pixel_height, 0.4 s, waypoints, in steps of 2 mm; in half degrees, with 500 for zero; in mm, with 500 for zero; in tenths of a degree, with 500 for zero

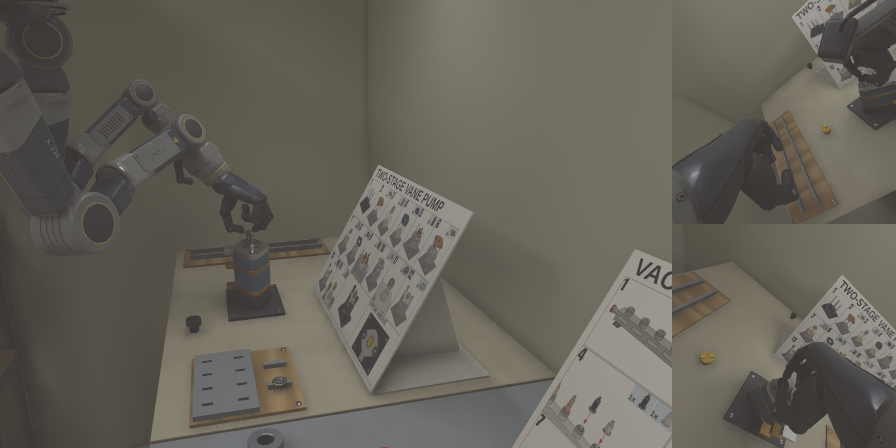R -186 322 1075, 0 100 0, 97 0 23, 8, tips 18 30 107, 19 62 108, 6 45 63, -10 43 56, -22 41 51. L -326 255 1261, 1 100 0, -97 1 -23, 17, tips 17 -25 107, 17 -70 107, 6 -44 74, -10 -40 66, -22 -39 59. Base. Camera 1308, -1 27 96, 100 2 0

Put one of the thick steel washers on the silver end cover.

R248238488500500501492t500508496i501490495m500500501r500500500l500500500 L199184527500500500499t500500500i500500500m500500500r500500500l501499500 B500500499
